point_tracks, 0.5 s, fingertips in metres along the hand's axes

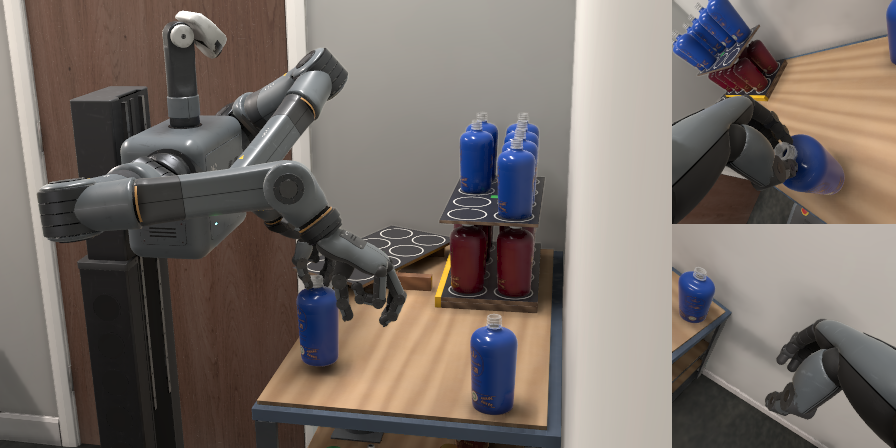R 46 131 1349, 3 96 29, 98 3 -21, 40, tips 17 18 124, 26 75 125, 6 75 124, -13 40 67. L -39 107 1739, 3 96 29, -80 20 -57, 17, tips 17 -31 122, 25 -65 124, 6 -64 123, -13 -41 60. Base. Camera 803, -3 -96 -29
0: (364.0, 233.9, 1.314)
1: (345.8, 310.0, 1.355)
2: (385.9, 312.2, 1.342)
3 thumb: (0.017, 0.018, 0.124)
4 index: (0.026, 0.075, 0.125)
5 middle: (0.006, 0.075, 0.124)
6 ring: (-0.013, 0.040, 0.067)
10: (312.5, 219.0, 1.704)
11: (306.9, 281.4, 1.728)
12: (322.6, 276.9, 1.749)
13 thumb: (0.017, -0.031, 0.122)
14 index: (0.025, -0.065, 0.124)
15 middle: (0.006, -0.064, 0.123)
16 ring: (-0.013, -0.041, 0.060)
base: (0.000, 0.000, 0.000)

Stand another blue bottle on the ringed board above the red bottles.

0: (363.8, 233.5, 1.314)
1: (345.6, 309.7, 1.355)
2: (385.7, 311.9, 1.342)
5 middle: (0.006, 0.076, 0.125)
10: (312.2, 212.5, 1.700)
11: (310.0, 274.2, 1.729)
12: (319.1, 271.6, 1.741)
13 thumb: (0.020, -0.054, 0.114)
14 index: (0.024, -0.050, 0.120)
15 middle: (0.006, -0.053, 0.119)
16 ring: (-0.013, -0.043, 0.057)
